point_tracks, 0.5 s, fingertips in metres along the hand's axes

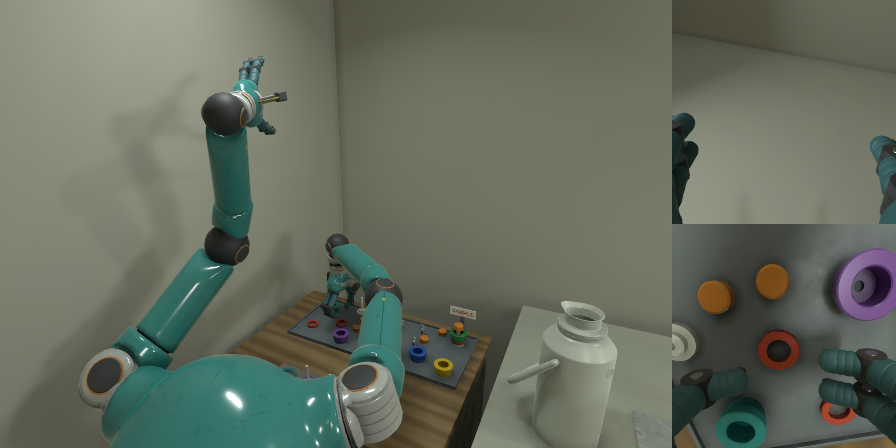R 15 286 1331, 4 95 32, -64 27 -72, 46, tips 0 -32 129, 12 31 131, -12 31 130. L -161 -280 911, 12 -40 91, 18 91 38, 126, tips 0 75 145, 12 -74 147, -12 -74 147. Base. Camera 756, -5 -94 -33
0: (338.2, 278.1, 1.293)
1: (346.0, 307.5, 1.355)
2: (333.0, 316.1, 1.307)
3 thumb: (0.000, -0.032, 0.129)
4 index: (0.012, 0.031, 0.131)
5 middle: (-0.012, 0.031, 0.130)
10: (245.0, 103.8, 0.802)
11: (270.0, 129.0, 0.938)
12: (253.9, 61.2, 0.883)
13 thumb: (0.000, 0.075, 0.145)
14 index: (0.012, -0.074, 0.147)
15 middle: (-0.012, -0.074, 0.147)
base: (0.000, 0.000, 0.000)

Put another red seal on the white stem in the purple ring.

0: (337.9, 278.4, 1.296)
1: (345.8, 307.4, 1.359)
2: (332.7, 316.1, 1.312)
5 middle: (-0.012, 0.030, 0.130)
10: (245.0, 103.9, 0.802)
11: (270.1, 129.0, 0.938)
12: (254.0, 61.2, 0.883)
